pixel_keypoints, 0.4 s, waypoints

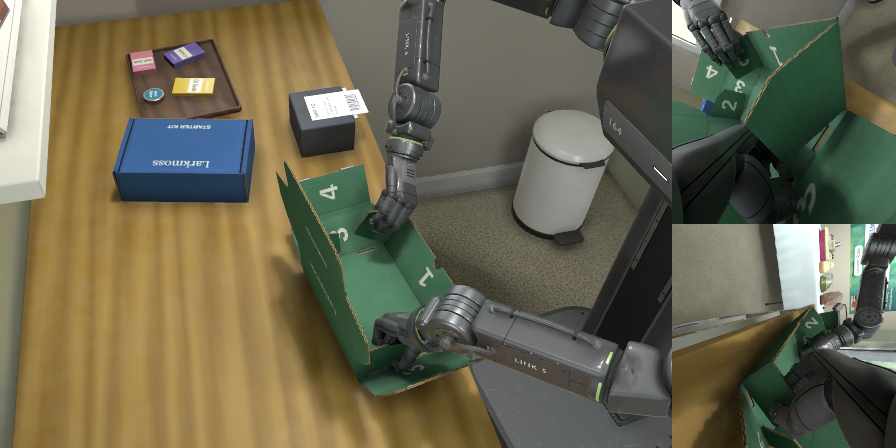R 74 -6 1219, -60 68 43, 39 71 -59, 9, tips 13 32 102, 17 52 104, 4 55 104, -10 56 102, -23 58 92. L 86 211 1091, -30 81 51, 37 59 -72, 0, tips 12 -27 91, 17 -39 88, 5 -38 53, -9 -37 47, -18 -35 43. Base. Camera 958, 1 -67 -74

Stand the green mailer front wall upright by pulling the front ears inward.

R585423503536485504545508500t499494503i500502502m500498501r500497500l500497500 L580615500556709500550695500t504477486i503513490m500500500r500500500l501501501 B500500500
